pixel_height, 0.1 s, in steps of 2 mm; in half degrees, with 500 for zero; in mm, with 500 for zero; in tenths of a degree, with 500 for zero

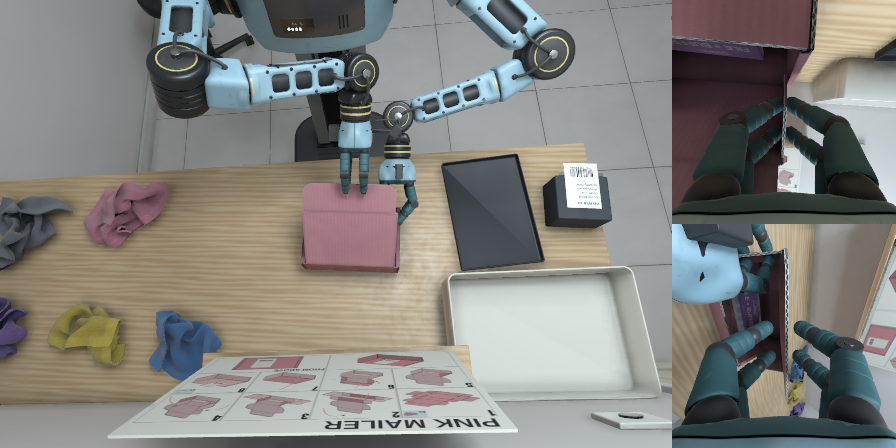R -26 768 304, -4 67 -74, -4 -74 -67, 20, tips 19 -19 131, 19 18 131, -19 18 131, -19 -18 131. L 61 862 255, -4 44 -90, 100 6 -1, 0, tips 19 8 131, 19 -6 131, -19 -8 131, -19 7 129. Base. Camera 1793, -8 96 27, 100 9 0

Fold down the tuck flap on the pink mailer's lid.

R354187509500500500492t500503500i500495500m500494500r500505500 L395217465500500500500t500491496i500510496m500512495r500491495 B500500500
